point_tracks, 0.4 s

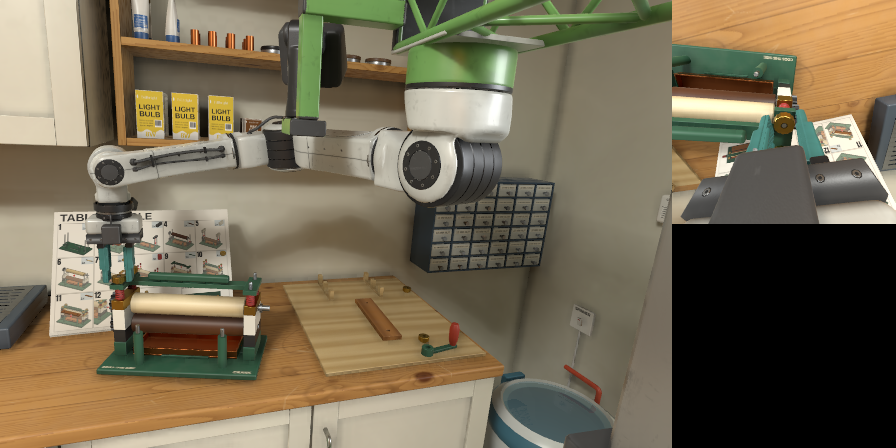R -447 104 866, -6 97 23, -96 2 -29, 31. Base. Camera 1423, 6 -97 -23
0: (113.6, 216.8, 0.838)
1: (131.2, 273.0, 0.874)
2: (103.5, 274.3, 0.858)
base: (0.000, 0.000, 0.000)

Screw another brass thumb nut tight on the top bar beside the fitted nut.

0: (113.6, 217.0, 0.838)
1: (127.4, 270.0, 0.890)
2: (106.8, 277.8, 0.843)
